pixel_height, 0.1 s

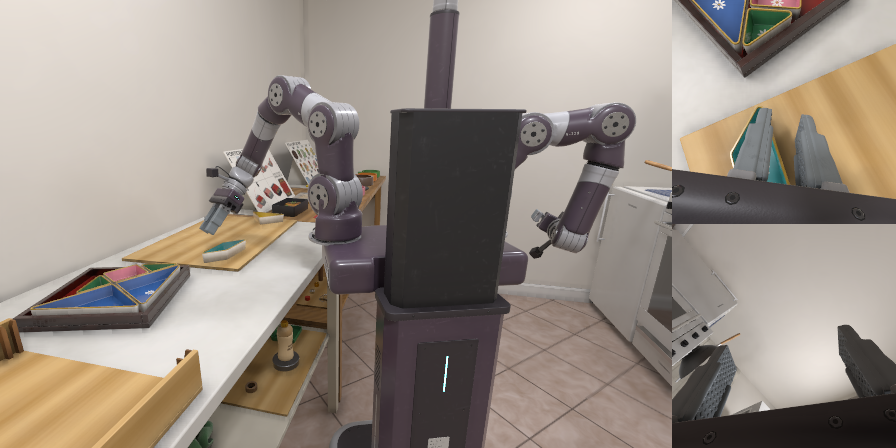R 661 294 1048, 37 9 93, -82 -44 37, 94. L -357 287 958, -44 73 -52, -69 10 71, 24. Base. Camera 382, 0 27 96, 100 0 0

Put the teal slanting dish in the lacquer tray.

R551222088500500500500 L226225090501518499500 B500500500
